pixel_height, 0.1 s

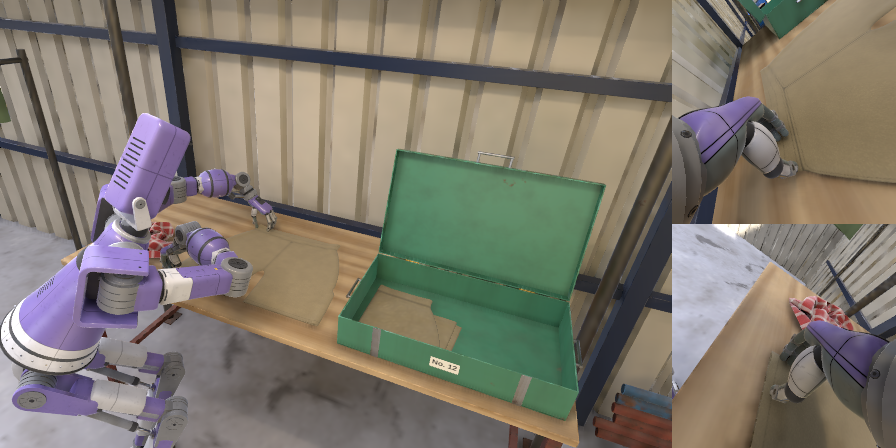R -560 928 1277, -1 100 0, -83 -1 56, 43, tips 15 18 124, 21 76 125, 4 76 125, -12 77 122. L -285 928 1628, 0 100 0, -94 0 33, 43, tips 15 -18 124, 21 -76 125, 4 -76 125, -12 -77 122. Base. Camera 947, 2 48 87, 100 -4 0

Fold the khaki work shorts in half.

R172270019500500500501t500499500i500500500m500501500r500500500 L262226019500500500501t500500500i500500500r500500500 B500500500
